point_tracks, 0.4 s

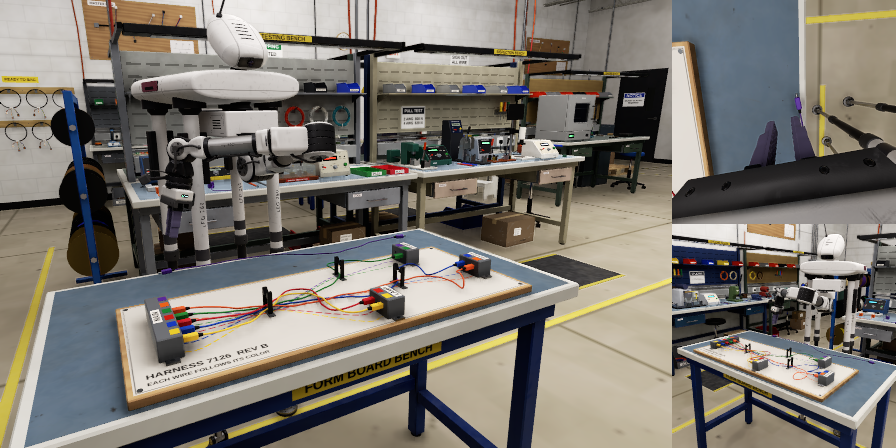R -445 22 1195, -16 98 9, -63 -18 76, 21. Base. Camera 437, -1 -97 -25
0: (176.7, 187.4, 1.184)
1: (173.6, 232.7, 1.180)
2: (168.4, 229.8, 1.210)
base: (0.000, 0.000, 0.000)

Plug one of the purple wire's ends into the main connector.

0: (173.2, 212.3, 1.219)
1: (168.8, 256.2, 1.213)
2: (163.7, 252.8, 1.244)
